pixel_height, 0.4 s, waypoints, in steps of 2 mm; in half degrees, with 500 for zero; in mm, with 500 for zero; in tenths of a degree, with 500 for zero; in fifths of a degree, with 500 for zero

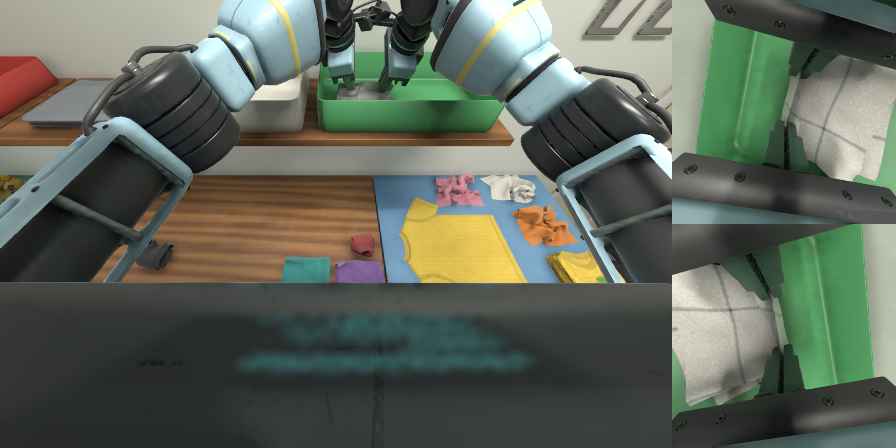R 114 250 598, -16 86 49, 0 -49 87, 3. L 35 244 598, 24 85 47, 0 49 -87, 3. Base. Head 0 54. Camera 1432, 0 81 58, 100 0 0

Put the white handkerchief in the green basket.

R381087589500500500497 L349084591500500500497 B500500500 E500500
